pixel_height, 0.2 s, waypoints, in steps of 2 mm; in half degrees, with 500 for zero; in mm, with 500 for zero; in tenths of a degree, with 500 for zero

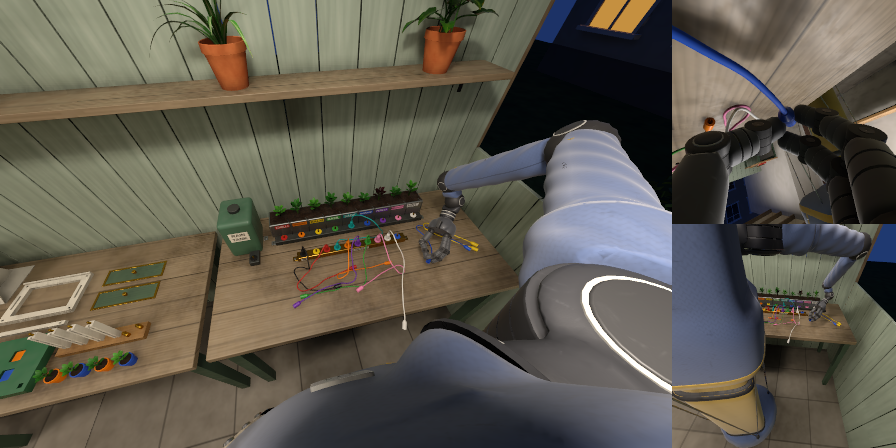R 396 817 532, -43 59 -69, 63 -35 -69, 0, tips 0 -9 174, 15 19 179, -15 4 174. Base. Camera 1736, 0 75 66, 100 0 0

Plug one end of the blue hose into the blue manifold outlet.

R428253466502523499500t500515492i500479491m500494497 B500500500
